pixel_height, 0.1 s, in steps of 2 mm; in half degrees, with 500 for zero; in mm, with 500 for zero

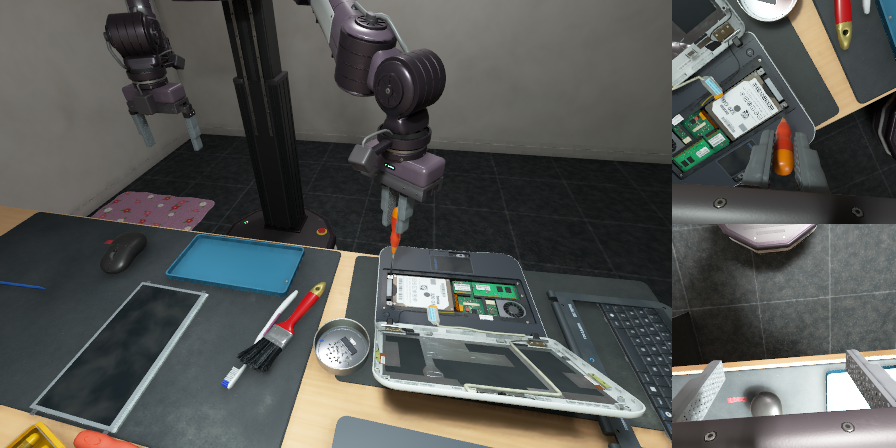R -371 302 683, 0 100 0, 97 0 -23, 110. L 81 328 413, 0 100 -1, -68 0 74, 17. Camera 1227, -2 63 78, 100 4 0

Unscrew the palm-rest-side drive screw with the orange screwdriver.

R172141462 L394221448500445500483
